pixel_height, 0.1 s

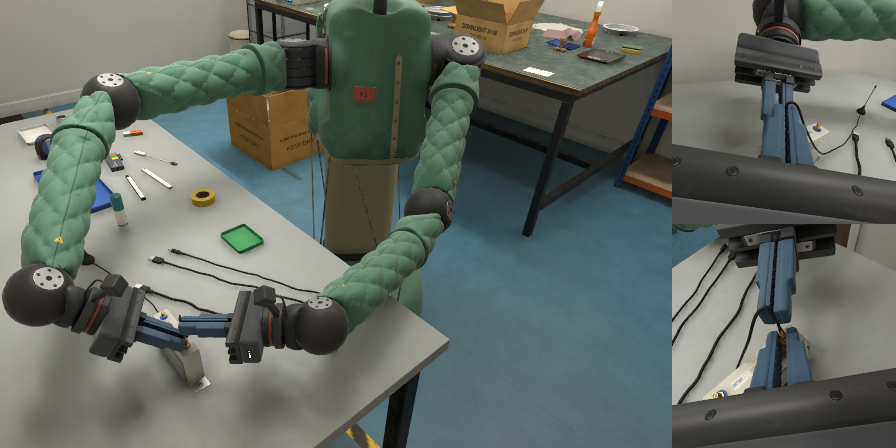R -239 599 523, 81 58 12, 15 0 -99, 7. L -219 566 524, -100 4 2, 2 0 100, 2. Camera 689, 1 57 82, 100 -2 0

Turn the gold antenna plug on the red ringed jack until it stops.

R177339091500502500493 L187325122500500500502
